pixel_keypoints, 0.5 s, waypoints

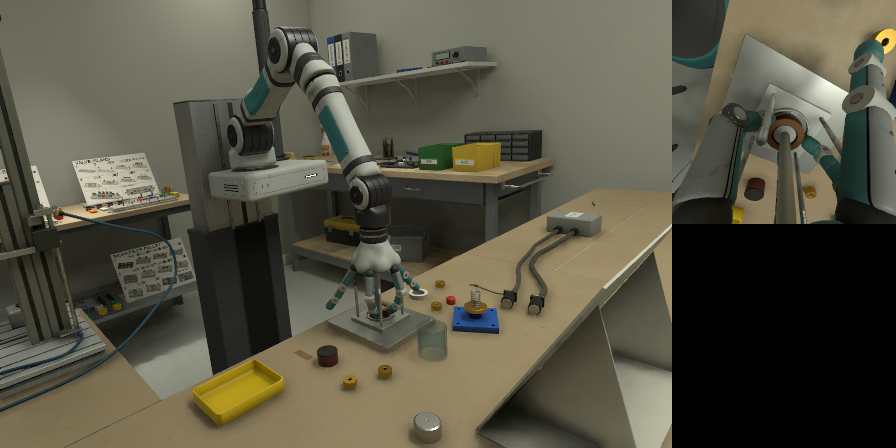R 94 177 955, 9 97 24, 27 21 -94, 44, tips 0 -30 147, 106 -34 136, 18 25 146, -17 24 147, -102 -33 139. Camera 465, -8 -97 -25

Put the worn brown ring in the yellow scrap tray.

R536499483535573478544585491t500504499i494502504m497496499r503496498l498499498
